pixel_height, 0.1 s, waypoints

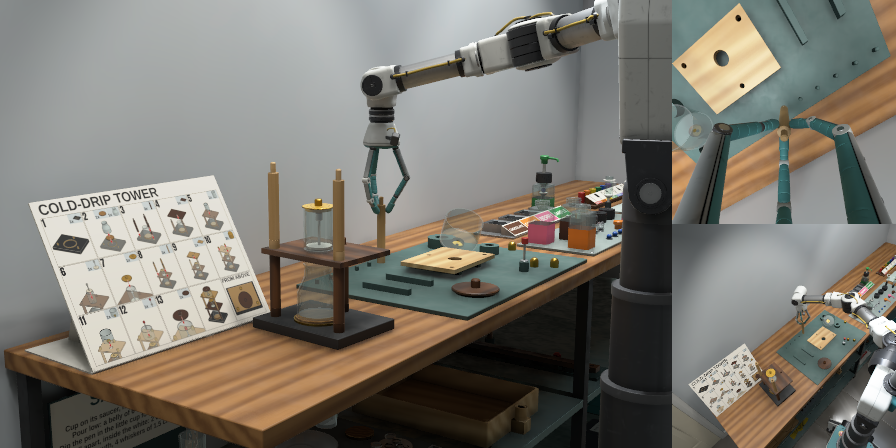R 105 376 2173, 0 100 0, -98 0 18, 17, tips 0 -15 200, 13 8 200, -13 8 200. Base. Camera 518, 0 19 98, 100 0 0

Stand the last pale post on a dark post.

R380207142500501500483t500519492i476485488m525486488 B500500500
